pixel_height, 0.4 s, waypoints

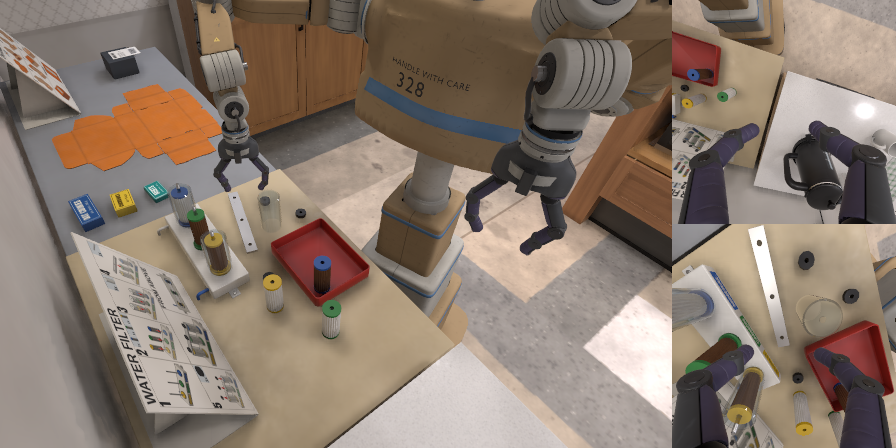R -206 710 803, 0 100 0, 99 0 13, 65, tips 0 -41 146, 0 41 146. L 248 425 394, 0 100 0, 83 0 -56, 54, tips 0 35 146, 0 -35 147. Base. Camera 888, 3 72 69, 100 -4 0

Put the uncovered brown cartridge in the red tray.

R204195191500531500479t500511499i500484498 L501234462500500500501t500500500i500500500 B500500500
